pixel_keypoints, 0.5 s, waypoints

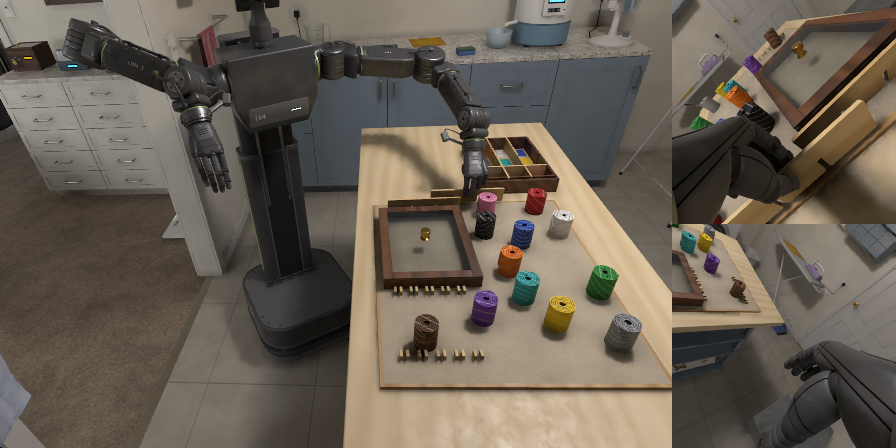R -253 -106 949, 7 81 59, 43 51 -75, 81, tips 13 -10 103, 18 89 104, 3 90 105, -11 90 102, -24 88 86. L 372 -91 1230, 6 81 59, 9 -59 80, 1, tips 13 -32 104, 20 -46 106, 5 -45 106, -8 -34 51, -17 -33 46. Base. Camera 723, -7 -81 -59

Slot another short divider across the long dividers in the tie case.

R371350500379413500390442500 L637371479631429477632432483t501489496i499505498m499506497r500500497l500499498 B500500500
